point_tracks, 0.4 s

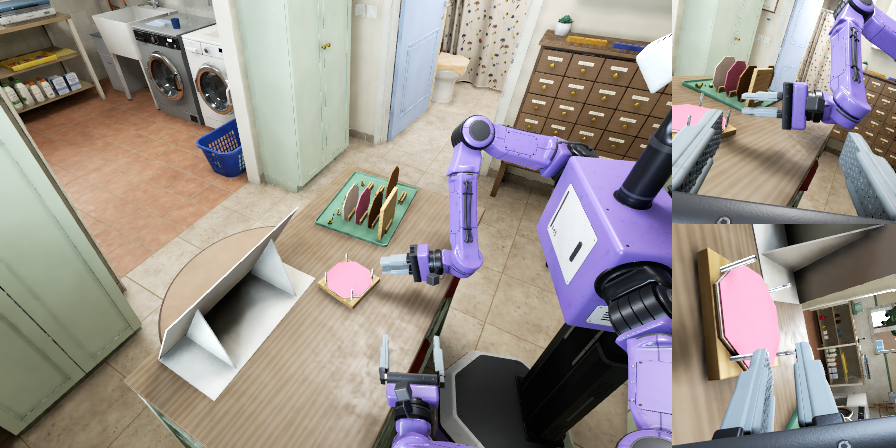R 140 116 1027, -94 10 32, -26 -82 -51, 21. L 158 251 771, 11 -71 69, 98 -2 -18, 94. Base. Camera 868, -1 -74 -67
0: (428.7, 261.6, 0.989)
1: (386.2, 269.9, 1.038)
2: (383.5, 258.8, 1.017)
10: (411.5, 402.0, 0.688)
11: (437.8, 343.3, 0.761)
12: (382.6, 341.0, 0.782)
base: (0.000, 0.000, 0.000)

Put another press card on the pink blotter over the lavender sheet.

0: (440.8, 214.3, 0.993)
1: (402.4, 234.0, 1.048)
2: (396.3, 221.3, 1.033)
10: (411.6, 402.1, 0.688)
11: (437.8, 343.3, 0.761)
12: (382.6, 341.1, 0.782)
